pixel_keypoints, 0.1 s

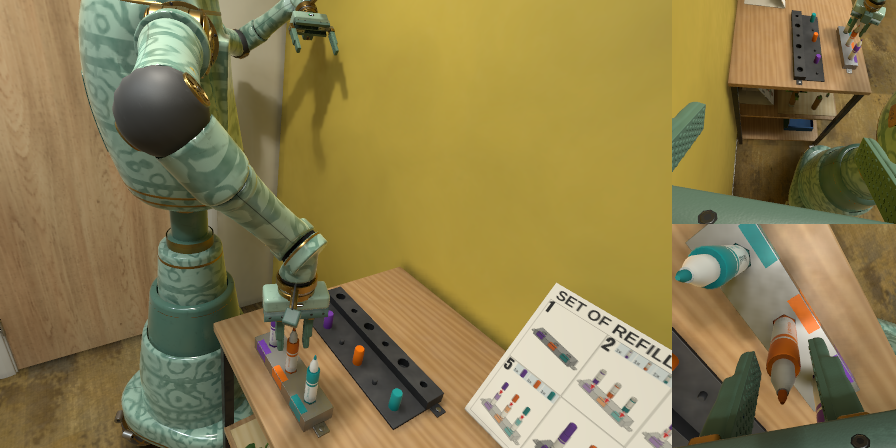R -80 219 708, -10 88 47, -97 2 -25, 36. L -56 -526 1136, 25 92 -29, -91 12 -40, 110. Base. Camera 636, 12 -88 -46

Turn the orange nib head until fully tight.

R461596501470671499443674501 L471192500
